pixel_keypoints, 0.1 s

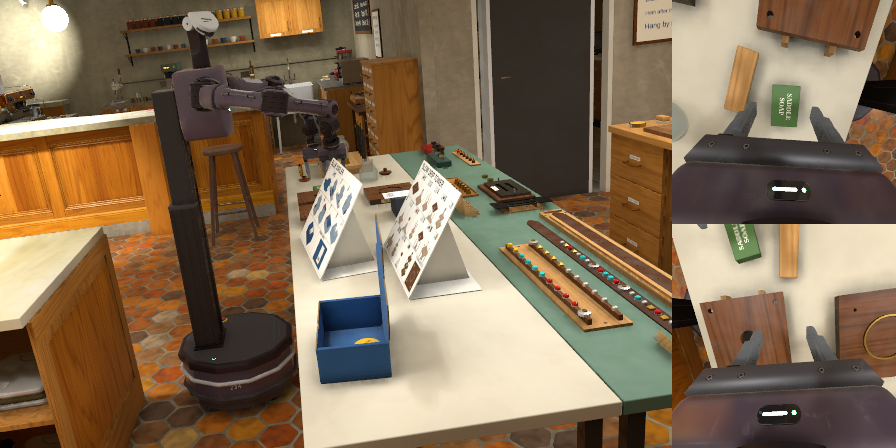R -6 -210 2553, 10 83 55, 99 -12 1, 63. L -75 -219 2741, 16 99 3, -97 17 -15, 78. Base. Camera 687, -11 -95 -30

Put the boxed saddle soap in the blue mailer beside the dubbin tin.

R495383500 L478387501471429501493424501 B500500500
